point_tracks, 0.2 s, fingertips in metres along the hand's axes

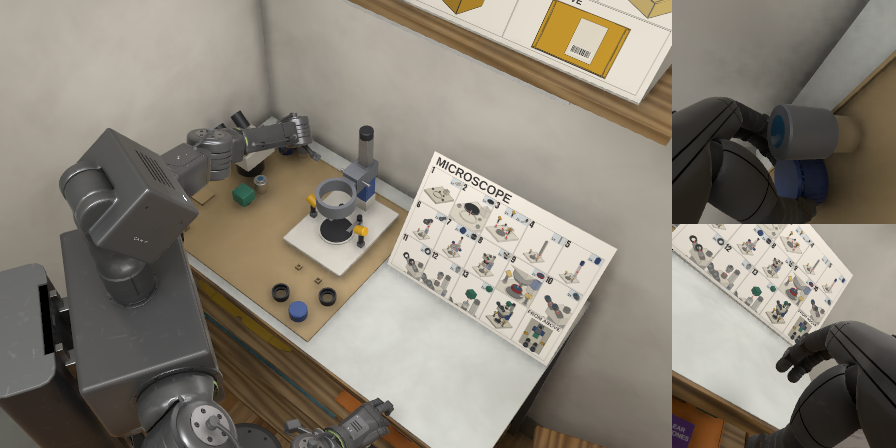R 68 376 1236, 32 35 88, 69 -72 4, 55, tips 13 6 104, 20 73 105, 5 73 106, -8 34 55, -18 32 50. L -134 -216 1777, -47 41 78, -33 74 -58, 33, tips 13 -16 104, 20 -61 105, 6 -62 105, -8 -34 52, -18 -33 48. Base. Camera 1278, 0 -62 -78
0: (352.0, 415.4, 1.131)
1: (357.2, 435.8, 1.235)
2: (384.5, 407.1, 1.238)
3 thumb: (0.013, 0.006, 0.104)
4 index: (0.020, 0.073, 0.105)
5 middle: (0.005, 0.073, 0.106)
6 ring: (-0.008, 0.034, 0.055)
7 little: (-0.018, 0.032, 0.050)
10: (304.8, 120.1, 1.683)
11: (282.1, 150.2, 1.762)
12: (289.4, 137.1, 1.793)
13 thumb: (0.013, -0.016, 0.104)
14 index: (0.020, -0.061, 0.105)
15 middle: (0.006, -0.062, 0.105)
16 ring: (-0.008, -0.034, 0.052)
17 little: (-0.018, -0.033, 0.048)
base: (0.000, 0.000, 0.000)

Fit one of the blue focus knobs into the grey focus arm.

0: (352.0, 415.5, 1.131)
1: (357.2, 435.9, 1.235)
2: (384.5, 407.1, 1.238)
3 thumb: (0.013, 0.005, 0.104)
7 little: (-0.018, 0.033, 0.050)
10: (305.1, 119.6, 1.682)
11: (283.4, 147.8, 1.765)
12: (288.7, 138.4, 1.787)
13 thumb: (0.015, -0.045, 0.095)
14 index: (0.018, -0.045, 0.101)
15 middle: (0.004, -0.046, 0.100)
16 ring: (-0.008, -0.034, 0.051)
17 little: (-0.018, -0.033, 0.046)
